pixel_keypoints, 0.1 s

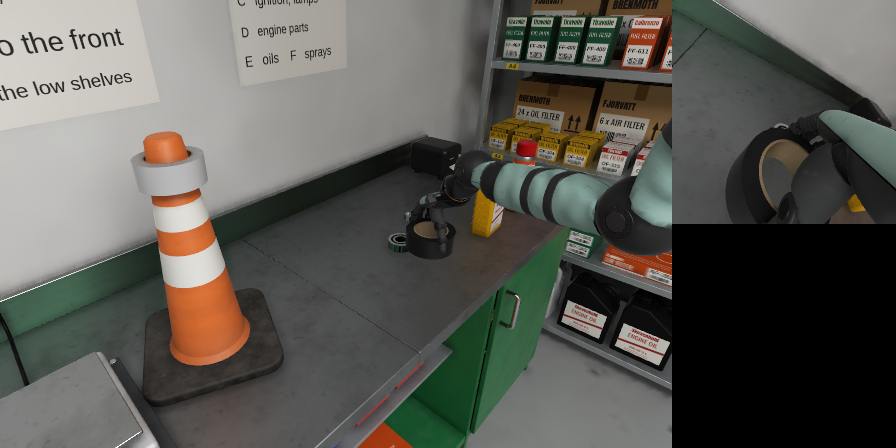R 225 27 976, 4 87 49, -33 -45 83, 96, tips 16 -12 122, 27 113 120, 5 112 124, -16 106 121, -39 99 104. Base. Camera 645, -3 -87 -48

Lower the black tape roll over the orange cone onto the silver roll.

R579428479589515483563485477t497519502i498473507m500481502r501493502l500500500 B500500500
